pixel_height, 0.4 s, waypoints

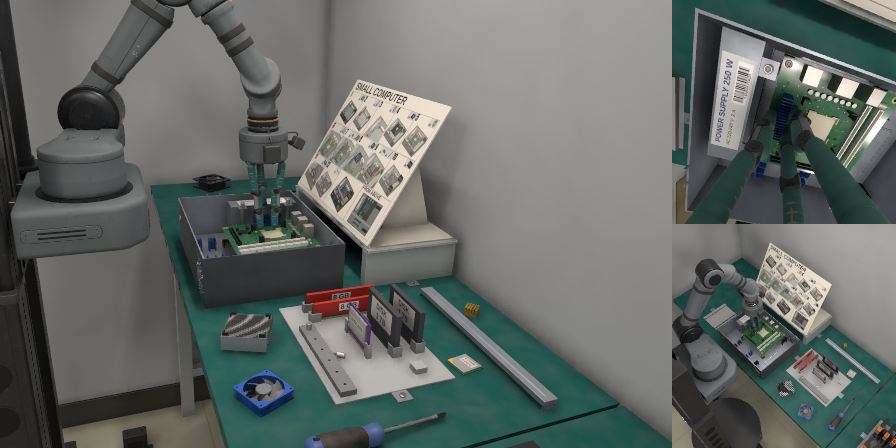R -131 425 1140, 3 100 2, 99 -3 -14, 21. Base. Camera 491, 2 35 94, 100 -5 0

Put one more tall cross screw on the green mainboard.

R265188136500500500479
